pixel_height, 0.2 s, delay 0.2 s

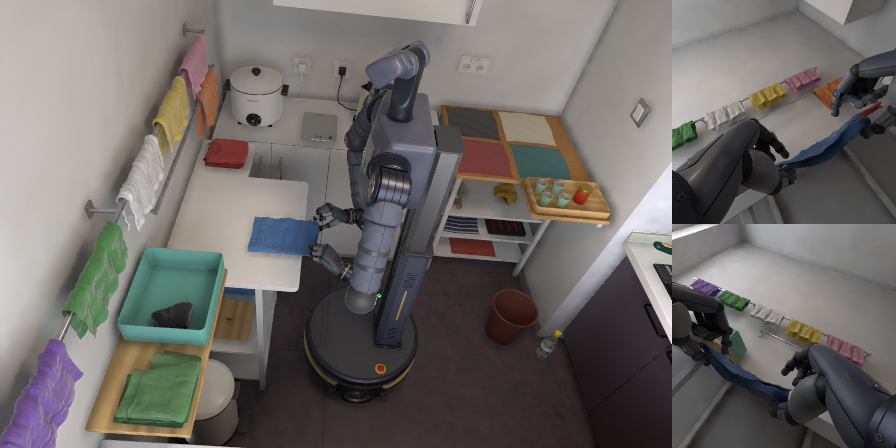R 46 1362 1270, -88 29 -38, -27 -96 -12, 26, tips 15 18 125, 15 76 126, 6 43 74, -10 41 66, -21 39 59. L 35 1365 1136, -83 38 41, 35 92 -17, 8, tips 15 -30 125, 16 -62 126, 6 -43 74, -10 -40 66, -21 -39 59. Base. Camera 1370, 7 73 68, 100 -9 0

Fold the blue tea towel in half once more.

R316223013499500503499t500500500i500500500m500500500r500500500l501500500 L311251004498500497493t500491500i501510500m500500500r500500500l500500499 B500500500
